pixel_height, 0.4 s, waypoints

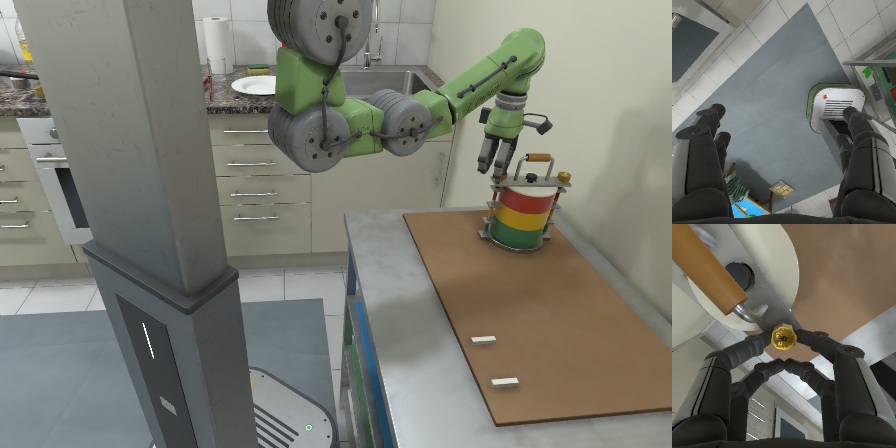R 365 441 889, 0 100 0, -55 0 -84, 21, tips 18 -18 146, 18 19 146, -18 6 142, -18 -7 143. L -450 433 1236, 0 100 0, 83 0 -55, 126, tips 18 74 147, 18 -74 147, -18 -74 147, -18 74 147. Base. Camera 629, 2 56 83, 100 -3 0

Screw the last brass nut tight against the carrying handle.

R494169187500563500485t500511496i500486495m500497499r500503499 L174105195500500500500 B500500500
